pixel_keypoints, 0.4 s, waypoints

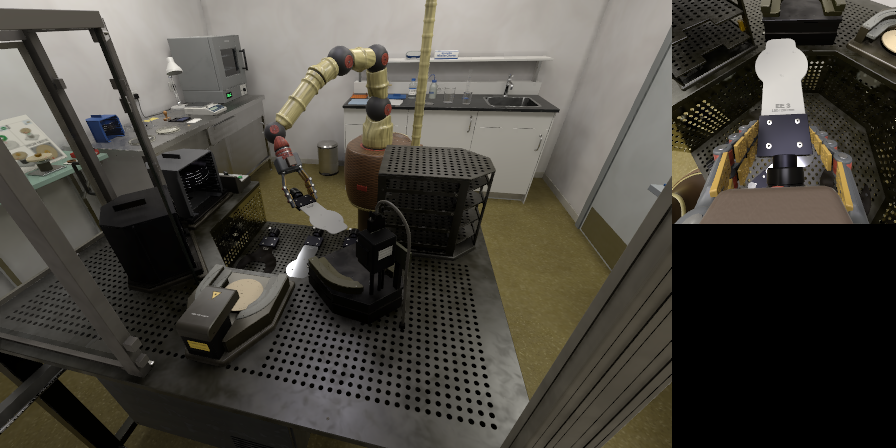R -127 -94 1162, 38 92 1, -82 34 -46, 78. Base. Camera 882, -4 -83 -55

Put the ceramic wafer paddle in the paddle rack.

R444415449469450471457462463 B500500500
